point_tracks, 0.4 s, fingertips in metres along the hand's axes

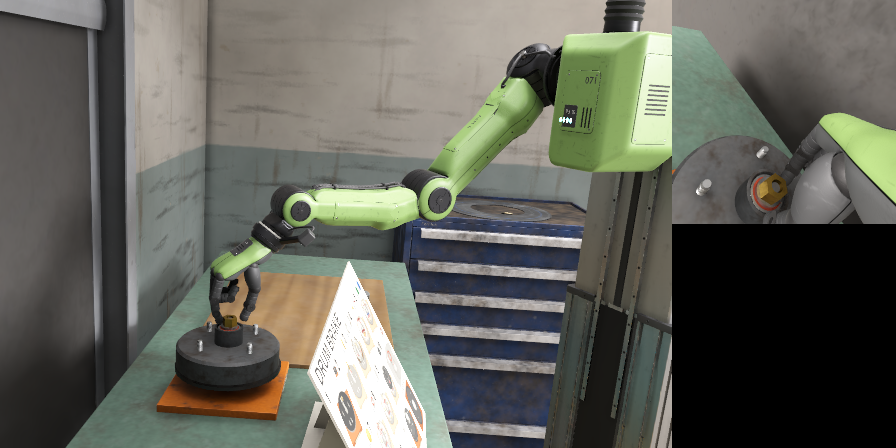R -184 161 1130, -9 97 24, -91 2 -42, 16, tips 15 26 124, 15 71 126, 7 44 74, -10 40 66. Base. Camera 1380, 6 -97 -22
0: (235.4, 249.0, 1.101)
1: (241.3, 312.8, 1.137)
2: (221.6, 314.4, 1.122)
3 thumb: (0.015, 0.026, 0.124)
4 index: (0.015, 0.071, 0.126)
5 middle: (0.007, 0.044, 0.074)
6 ring: (-0.010, 0.040, 0.066)
base: (0.000, 0.000, 0.000)

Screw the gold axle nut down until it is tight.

0: (233.2, 249.8, 1.091)
1: (238.5, 314.4, 1.126)
2: (219.8, 315.9, 1.111)
3 thumb: (0.016, 0.026, 0.124)
4 index: (0.015, 0.068, 0.125)
5 middle: (0.007, 0.043, 0.073)
6 ring: (-0.010, 0.041, 0.065)
